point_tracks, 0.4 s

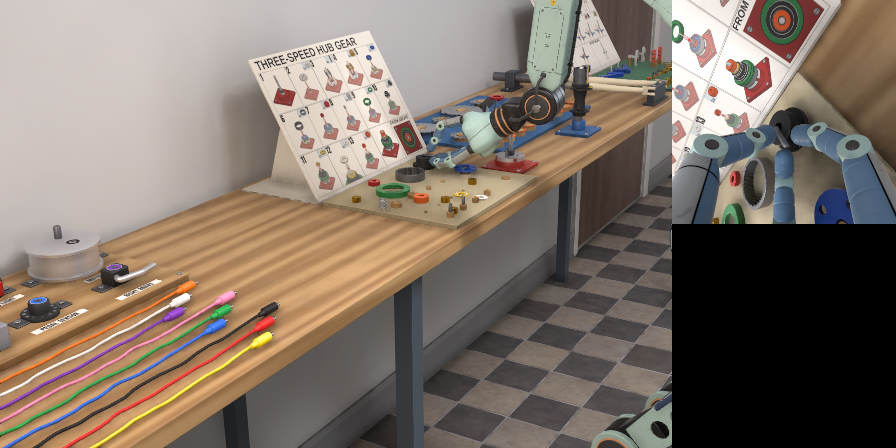R 208 -143 1930, -74 35 57, 46 89 5, 17, tips 0 -17 146, 14 8 146, -14 8 146. Base. Camera 551, -4 -94 -33
0: (484.4, 129.6, 1.863)
1: (431.8, 145.5, 1.929)
2: (439.9, 161.5, 1.931)
3: (0.000, -0.017, 0.146)
4: (0.014, 0.008, 0.146)
5: (-0.014, 0.008, 0.146)
base: (0.000, 0.000, 0.000)

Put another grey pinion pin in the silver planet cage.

0: (483.9, 130.1, 1.863)
1: (432.3, 147.8, 1.930)
2: (438.5, 160.0, 1.932)
3: (0.000, -0.012, 0.146)
4: (0.010, 0.006, 0.146)
5: (-0.011, 0.006, 0.146)
